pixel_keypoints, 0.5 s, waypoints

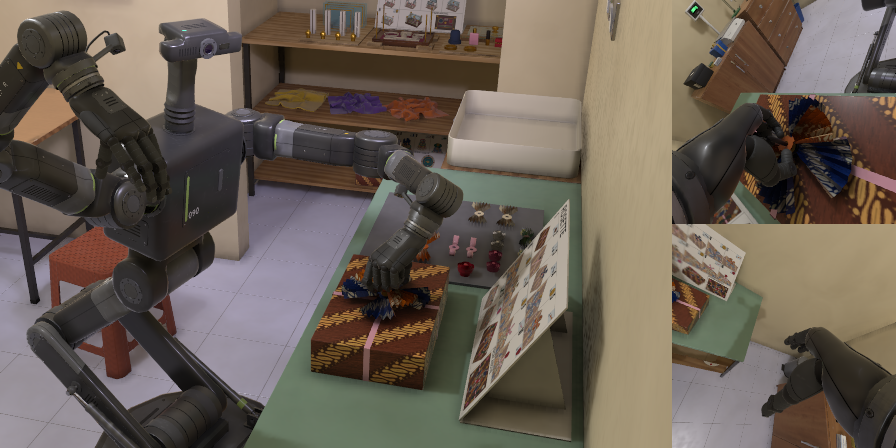R -296 -64 1219, -1 89 45, 87 23 -43, 96, tips 15 -12 123, 21 106 124, 4 106 125, -13 107 122, -28 104 102. L 101 135 1684, -2 89 45, 85 -22 47, 10, tips 18 -28 107, 18 -63 108, 7 -44 69, -10 -41 61, -21 -40 55. Base. Camera 977, 1 -89 -45

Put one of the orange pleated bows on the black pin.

R288314500266420501327444500 L552520500556595501542602499t499504500i499495500m500500501r500500501l500500500 B500500500
